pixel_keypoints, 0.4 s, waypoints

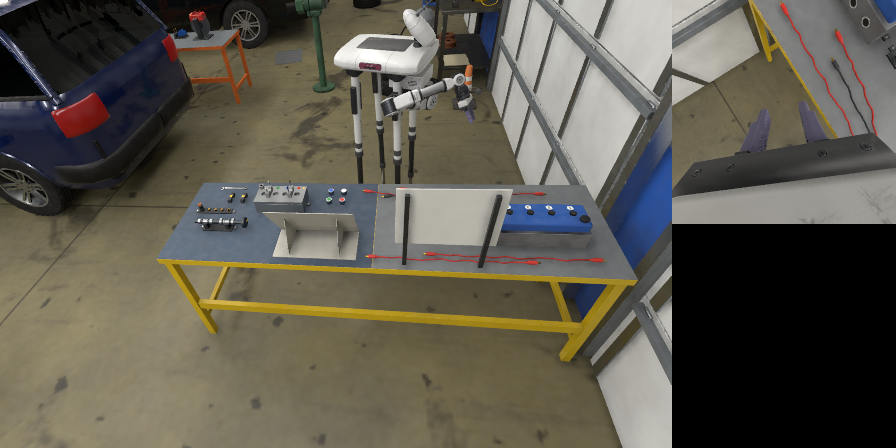R 729 -561 1956, 46 81 35, -48 56 -68, 40. Base. Camera 1356, -10 -71 -69

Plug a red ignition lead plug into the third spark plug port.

R626312500635340500633346500 B586555370
